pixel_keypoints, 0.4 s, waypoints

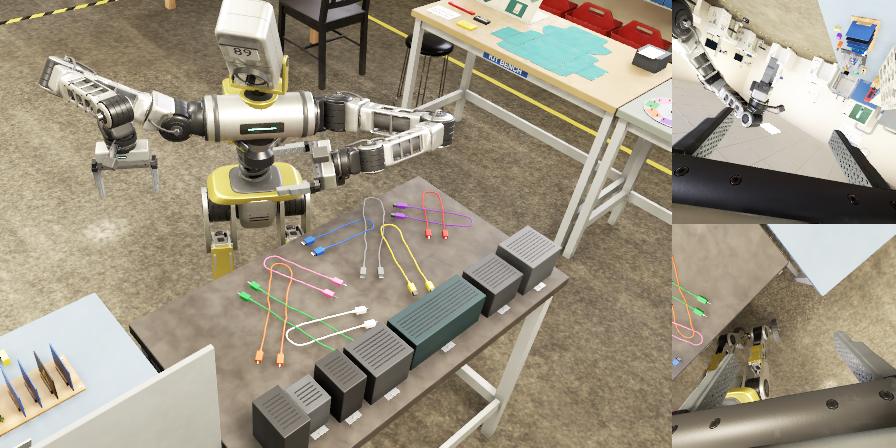R -482 -82 1504, -7 76 65, -97 8 -21, 110. L -126 -121 1462, -99 14 -3, 13 79 -60, 110. Base. Camera 1289, 8 -76 -65

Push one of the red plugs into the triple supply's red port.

R286382500322443500265449500 L532414524495472516486385446 B500500500
